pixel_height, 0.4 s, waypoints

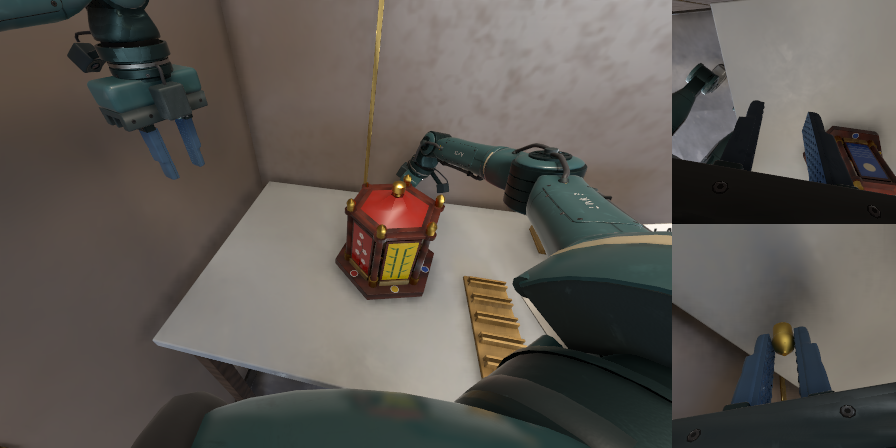R 195 488 650, -28 94 19, -57 0 -82, 19. L -231 197 350, -1 100 -1, 50 1 86, 34. Base. Head -28 43. Camera 528, 0 68 74, 100 0 0

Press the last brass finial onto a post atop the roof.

R395165177500489500481 L183163331 B500500500 E500500
